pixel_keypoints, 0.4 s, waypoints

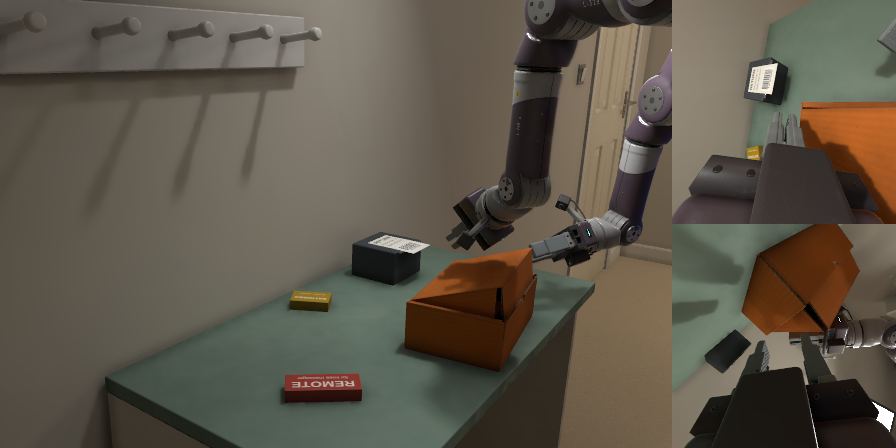R 380 59 1220, -93 24 -28, 20 -33 -92, 47. L 231 27 1182, -30 38 87, 56 82 -16, 7. Base. Camera 487, 2 -96 -27

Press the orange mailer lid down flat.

R716528501656552517660528536 L674467432654539425639521430 B500500500
